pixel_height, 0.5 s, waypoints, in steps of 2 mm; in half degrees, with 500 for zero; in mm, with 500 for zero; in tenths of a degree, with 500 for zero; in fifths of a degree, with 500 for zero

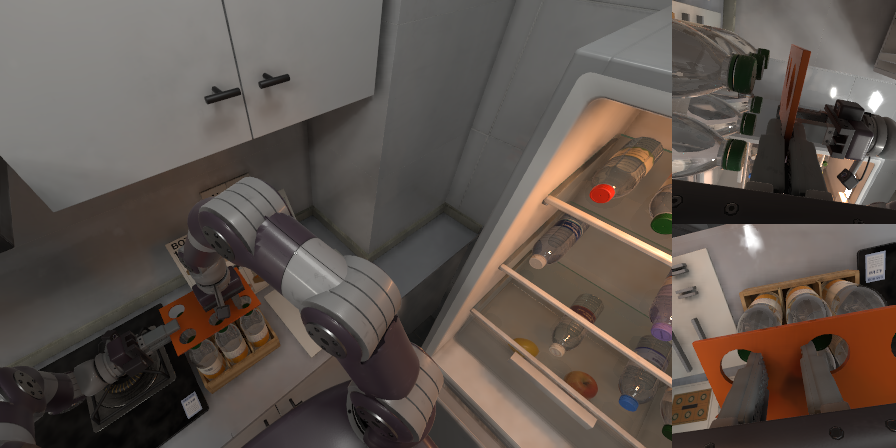R -263 688 367, 0 100 0, -79 0 -61, 32. L -386 694 320, 78 0 62, 0 -100 1, 8. Base. Head -36 46. Camera 1760, 0 72 69, 100 0 0

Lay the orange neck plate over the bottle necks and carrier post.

R229308536501500500532 L174327533500500500492 B500500500 E501500
